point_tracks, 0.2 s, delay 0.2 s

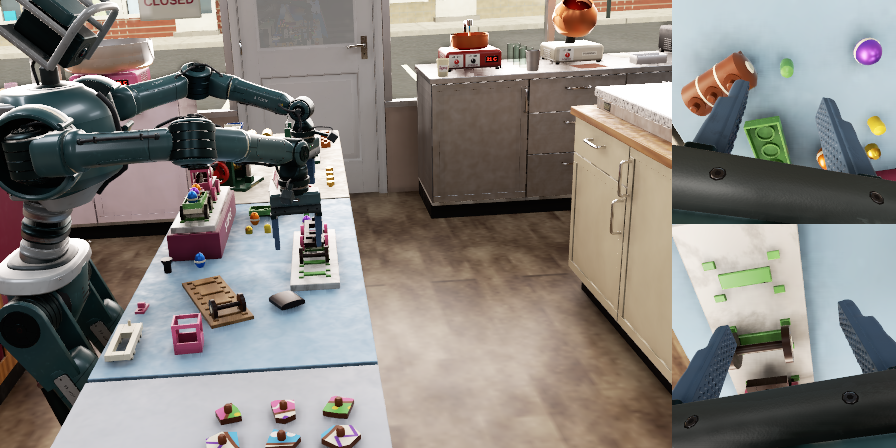R -86 41 1701, 5 95 32, -99 8 -8, 82. L -84 -116 2109, 5 94 33, -40 32 -86, 54. Base. Camera 1508, -5 -95 -32
0: (293.5, 190.3, 1.663)
1: (319.6, 239.3, 1.705)
2: (274.6, 243.0, 1.697)
10: (302.5, 139.8, 2.070)
11: (299.3, 185.3, 2.077)
12: (310.9, 178.2, 2.141)
base: (0.000, 0.000, 0.000)

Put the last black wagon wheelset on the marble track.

0: (293.7, 190.4, 1.663)
1: (319.6, 239.5, 1.705)
2: (274.7, 243.1, 1.697)
10: (301.6, 136.4, 2.126)
11: (293.0, 179.6, 2.148)
12: (315.6, 174.9, 2.183)
